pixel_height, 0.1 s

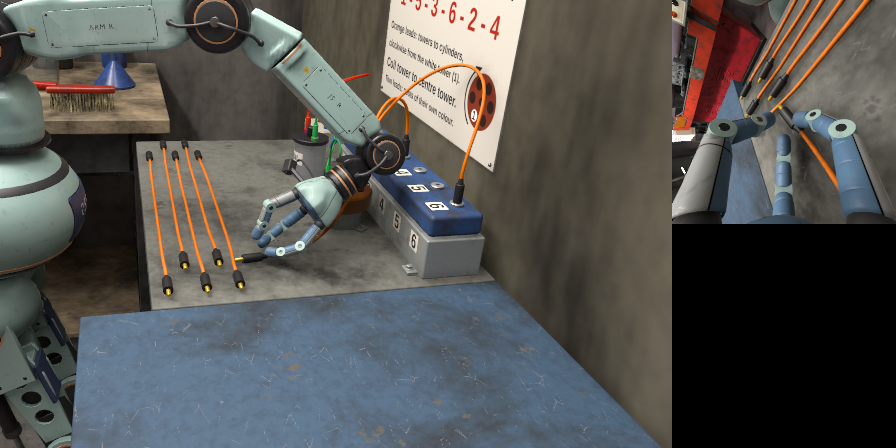R -77 515 1015, -74 58 -35, 52 82 24, 24, tips 0 -20 146, 17 10 146, -18 10 146. Base. Camera 552, 4 42 91, 100 -8 0

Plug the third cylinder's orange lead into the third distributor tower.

R263241035500500500501t500500500i500500500m500500500 B500500500
